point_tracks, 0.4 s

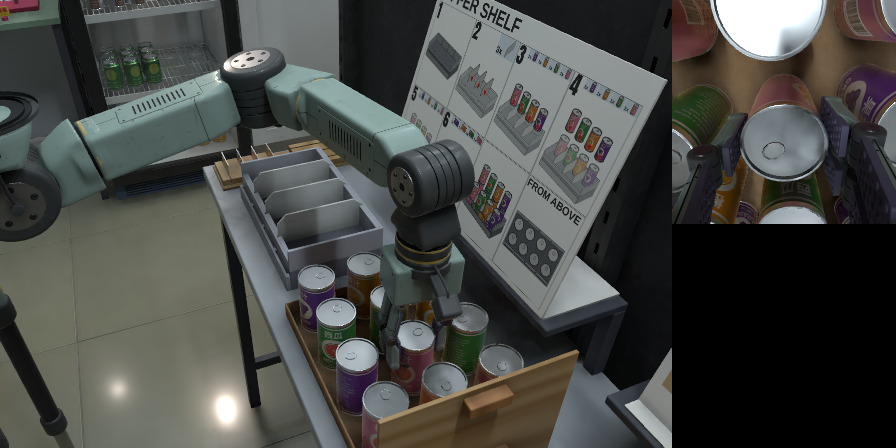R 99 151 764, 1 81 59, -96 17 -21, 52. Base. Camera 655, -1 -81 -59
0: (419.8, 269.3, 0.694)
1: (438.6, 335.2, 0.772)
2: (386.4, 346.9, 0.756)
base: (0.000, 0.000, 0.000)

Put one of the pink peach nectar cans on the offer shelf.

0: (423.9, 227.5, 0.658)
1: (439.6, 302.2, 0.735)
2: (392.0, 311.3, 0.723)
